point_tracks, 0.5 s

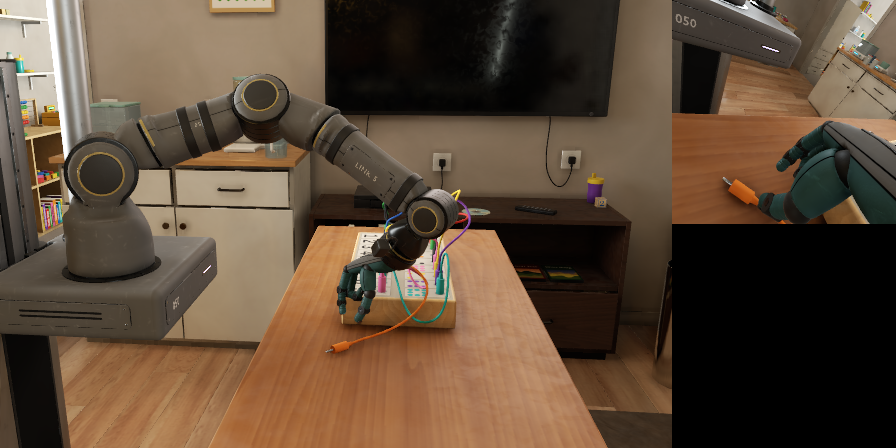R 24 142 1014, -25 97 8, -59 -21 78, 16, tips 12 19 104, 13 59 105, 5 37 62. Base. Camera 465, 0 -97 -26
0: (368.6, 239.4, 1.005)
1: (356.9, 314.3, 1.000)
2: (343.3, 307.2, 1.028)
3: (0.012, 0.019, 0.104)
4: (0.013, 0.059, 0.105)
5: (0.005, 0.037, 0.062)
base: (0.000, 0.000, 0.000)

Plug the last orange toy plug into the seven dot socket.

0: (365.4, 250.9, 1.006)
1: (353.9, 325.9, 1.001)
2: (340.4, 318.4, 1.030)
